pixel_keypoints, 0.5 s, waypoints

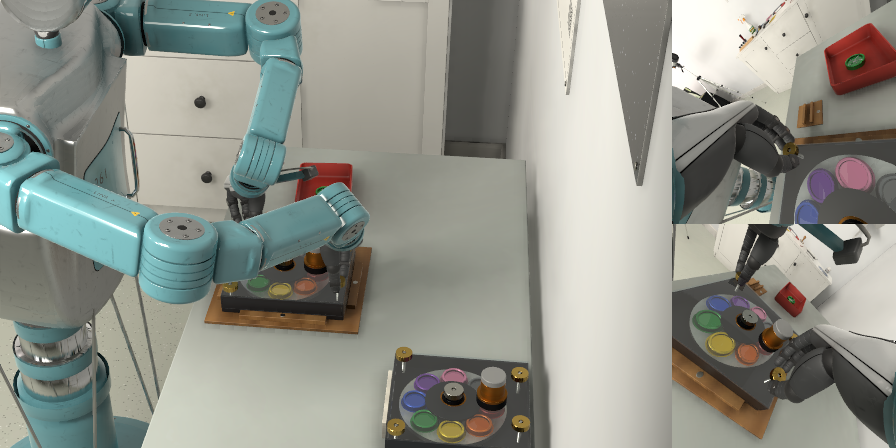R 2 86 1793, 0 82 57, 11 -56 82, 23, tips 15 28 124, 24 66 125, 6 66 125. L -150 4 1912, 1 82 57, 48 50 -72, 17, tips 15 -31 124, 24 -63 126, 7 -62 125. Base. Camera 1150, -1 -82 -57

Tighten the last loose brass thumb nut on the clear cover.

R500487500497584506504573494t501514496i499493498m500493498 L407412500423506502401495498t500505500i500495500m500496500 B500500500
